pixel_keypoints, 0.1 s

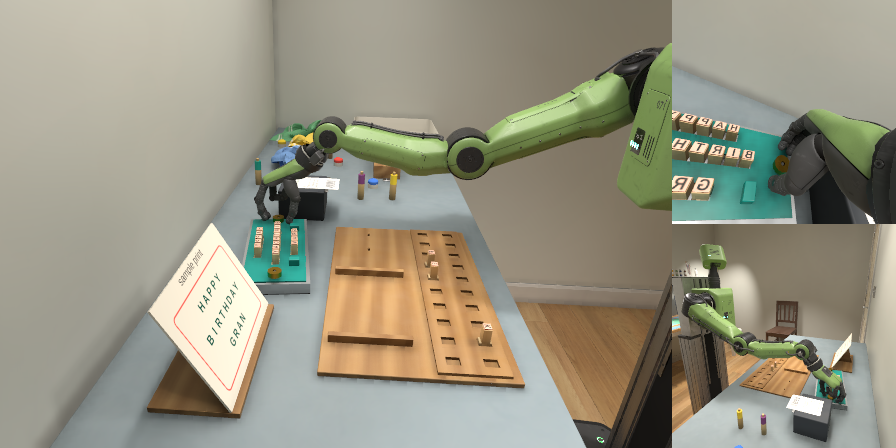R -132 -18 1072, -9 94 33, -96 -17 23, 40, tips 16 18 124, 23 73 125, 6 73 125, -10 41 64. Base. Camera 482, 3 -91 -42

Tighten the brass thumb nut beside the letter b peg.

R443410501454491500427485501t501498500i500501500m500500500r500499502 B500500500
